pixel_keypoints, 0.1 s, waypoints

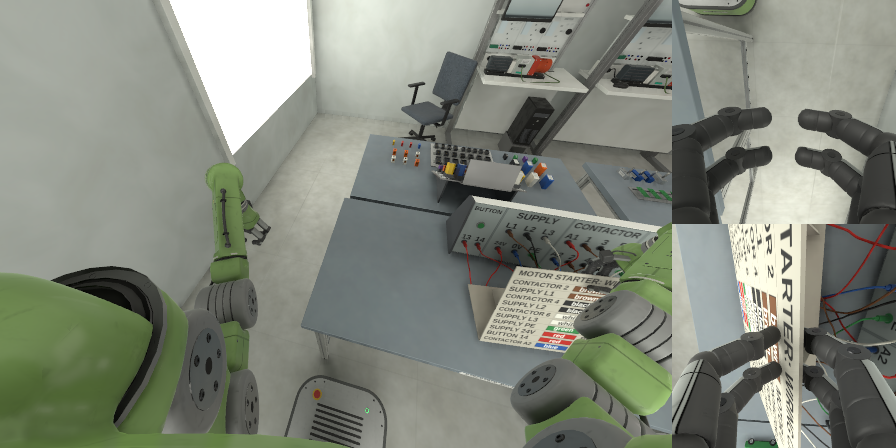R 696 162 596, 1 65 76, 14 -75 64, 2, tips 18 -10 144, 18 8 146, -18 9 146, -18 -10 145. L -280 49 754, 0 64 77, -97 -19 16, 20, tips 18 18 130, 18 -18 131, -18 -17 130, -18 18 130. Base. Head 14 50. Camera 1667, 0 -64 -77

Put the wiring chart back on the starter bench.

R816548467773601452758568495t500478502i500520500m500519500r500481502 L405485500409518501423523499t500500500i500499499m500499500r500500500 B500500500
